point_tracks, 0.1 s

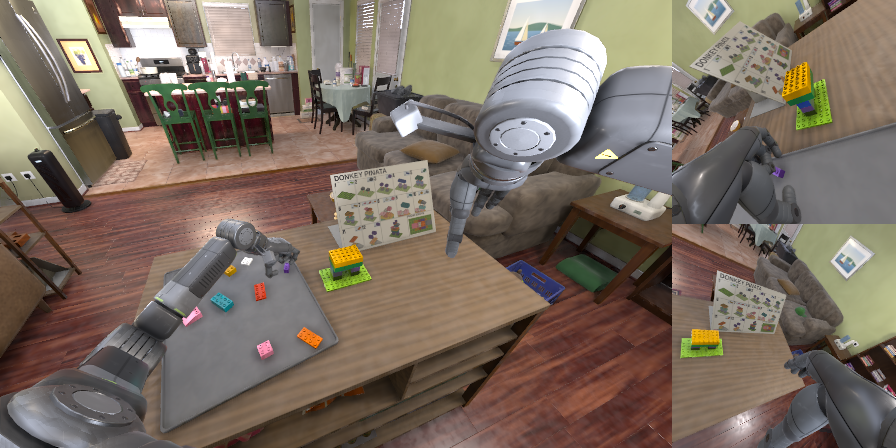R 187 3 393, 0 81 59, 43 -53 73, 96, tips 15 -12 123, 21 106 124, 4 106 125, -13 107 122, -28 104 102. L -162 142 783, -1 81 59, -67 44 -60, 26, tips 16 -18 107, 17 -75 108, 6 -43 74, -10 -40 66, -21 -39 60. Base. Camera 661, 0 -81 -59
0: (480.8, 149.5, 0.322)
1: (451.2, 247.3, 0.350)
2: (457.5, 207.0, 0.435)
3: (0.015, -0.012, 0.123)
4: (0.021, 0.106, 0.124)
5: (0.004, 0.106, 0.125)
6: (-0.013, 0.107, 0.122)
7: (-0.028, 0.104, 0.102)
10: (277.8, 239.0, 0.712)
11: (276.8, 272.8, 0.769)
12: (288.6, 264.7, 0.797)
13: (0.016, -0.018, 0.107)
14: (0.017, -0.075, 0.108)
15: (0.006, -0.043, 0.074)
16: (-0.010, -0.040, 0.066)
17: (-0.021, -0.039, 0.060)
base: (0.000, 0.000, 0.000)

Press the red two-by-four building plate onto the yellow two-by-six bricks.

0: (481.0, 149.6, 0.322)
1: (451.4, 247.4, 0.350)
2: (457.7, 207.0, 0.435)
10: (267.7, 243.3, 0.711)
11: (267.0, 276.0, 0.771)
12: (280.6, 269.3, 0.793)
15: (0.006, -0.044, 0.075)
